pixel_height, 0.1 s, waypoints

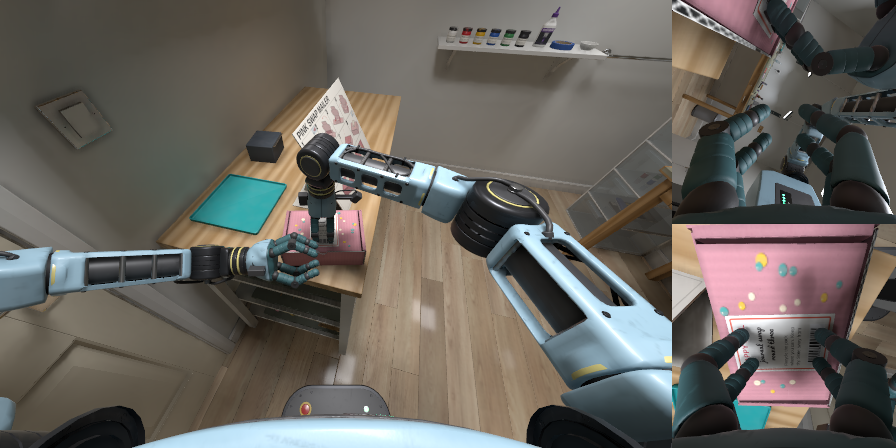R -32 465 380, 0 100 3, 2 3 -100, 67, tips 19 -44 131, 19 40 131, -19 41 131, -19 -37 131. L -51 421 254, 100 3 5, 0 -88 47, 28, tips 19 23 131, 19 -22 131, -19 -22 131, -19 23 131. Base. Head 0 50. Camera 549, 0 77 64, 100 0 0

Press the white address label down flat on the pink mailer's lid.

R323227080499501500508t500498500i500506500m500505500r500493500 L311258127499499500499t500500500i500500500m500500500r500500500 B500500500 E498500
